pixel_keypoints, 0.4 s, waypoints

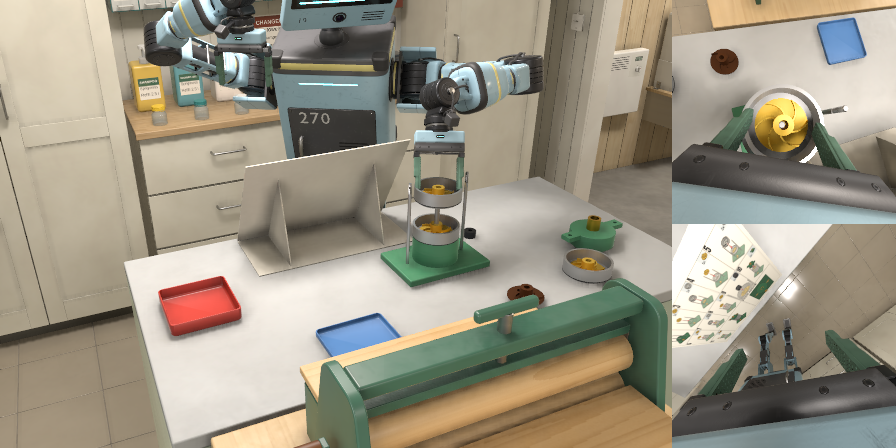R -226 -357 1599, 2 89 45, -98 -6 17, 110. L 235 -90 1472, -2 100 -5, -100 -2 4, 83. Base. Camera 794, -2 -89 -45

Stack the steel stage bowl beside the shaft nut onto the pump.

R405211500 L600381510576456510624457509 B500500500
